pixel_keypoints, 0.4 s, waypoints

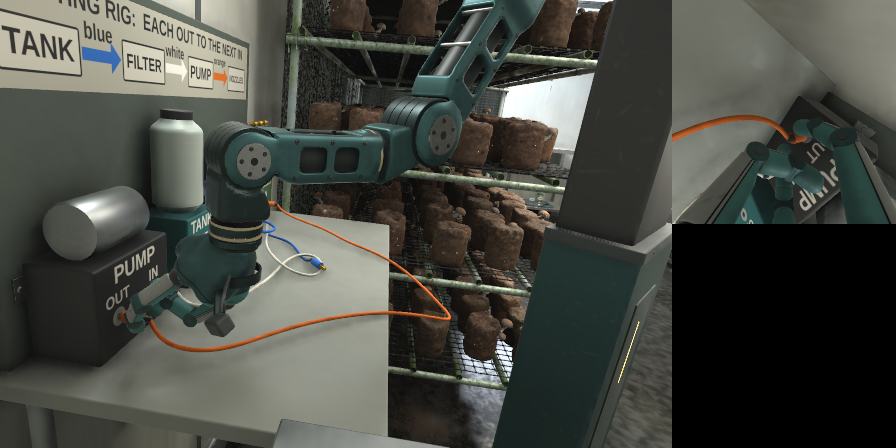R -225 121 516, -74 62 27, -66 -74 -12, 32, tips 0 30 106, 19 11 153, -19 11 153. Base. Camera 333, 9 -95 -28

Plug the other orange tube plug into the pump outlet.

R383558500333661499308624501t500499500i491495500m509495500 B500500500
